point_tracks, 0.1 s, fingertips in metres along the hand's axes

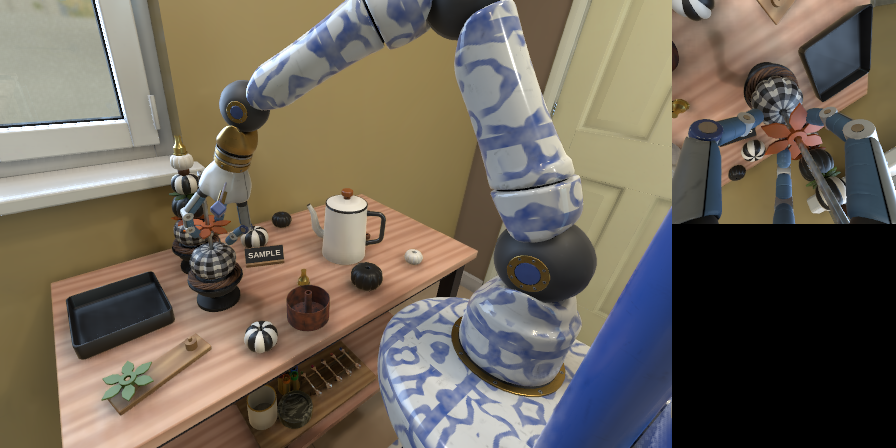R -233 9 640, -38 75 54, -85 -52 12, 55, tips 0 -35 147, 31 18 147, -31 18 147. Base. Camera 1258, 4 -88 -47
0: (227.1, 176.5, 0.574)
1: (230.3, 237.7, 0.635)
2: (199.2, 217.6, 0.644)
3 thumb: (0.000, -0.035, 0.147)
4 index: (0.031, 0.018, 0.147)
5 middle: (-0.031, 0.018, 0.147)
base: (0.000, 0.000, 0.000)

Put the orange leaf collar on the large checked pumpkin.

0: (229.1, 194.1, 0.590)
1: (229.0, 250.2, 0.652)
2: (204.6, 234.3, 0.659)
4 index: (0.015, 0.016, 0.142)
5 middle: (-0.014, 0.015, 0.142)
